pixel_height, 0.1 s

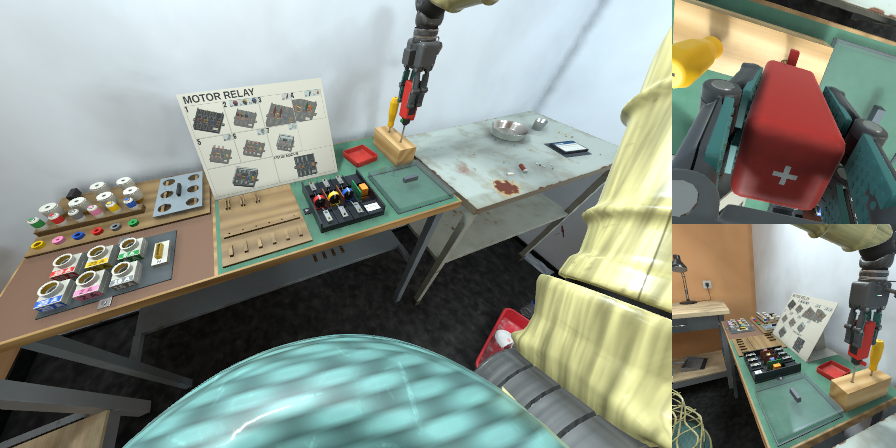R 239 263 785, -1 100 0, 35 0 -94, 42. Camera 482, 0 74 67, 100 0 0

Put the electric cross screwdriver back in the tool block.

R408104198500500500490
